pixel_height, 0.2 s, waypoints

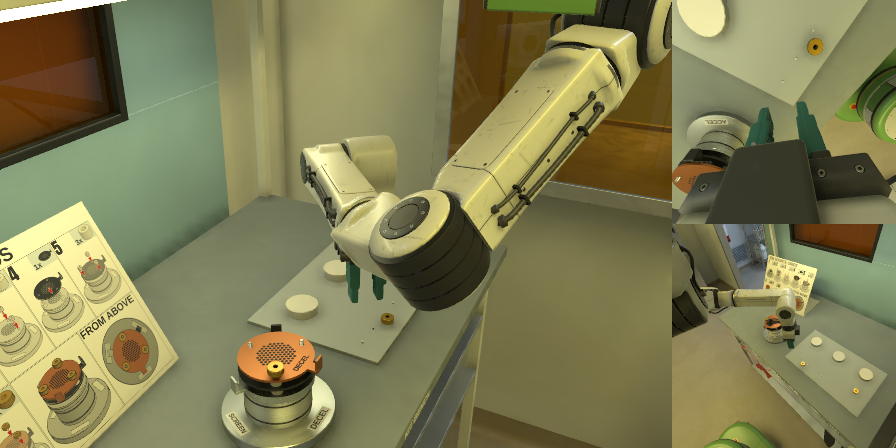R 48 570 884, -1 100 0, 97 1 23, 31. Base. Camera 688, 0 45 89, 100 0 0

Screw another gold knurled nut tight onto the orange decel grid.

R376288105500481500500 B500500500
